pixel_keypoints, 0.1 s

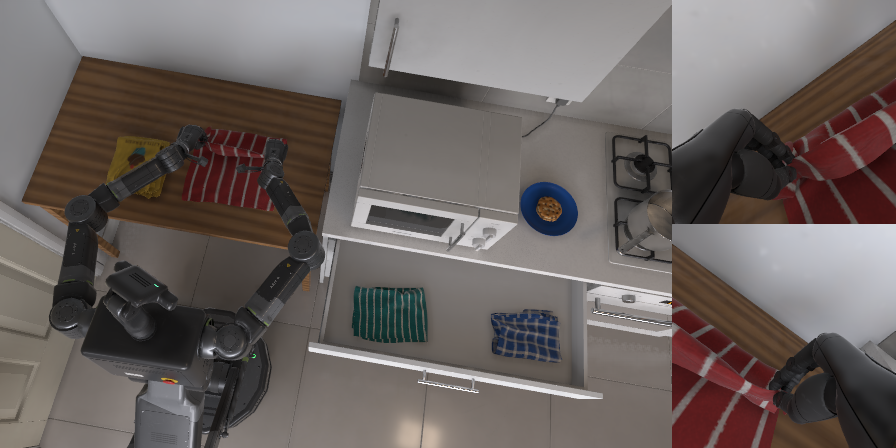R -231 -258 1773, -8 0 100, 11 -99 1, 0, tips 12 39 124, 23 49 125, 5 55 126, -10 43 56, -22 42 51. L -484 -302 1774, 9 3 100, -23 97 -1, 0, tips 15 -40 124, 21 -53 126, 3 -52 126, -13 -47 122, -28 -49 109. Base. Camera 2441, 5 -34 -94

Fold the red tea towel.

R431390497433406496434398497t508537480i495483491m500481488r500500500l500500500 L353370497364388496365380497t505464480i499522489m502511493r500500500l500500500 B500500500
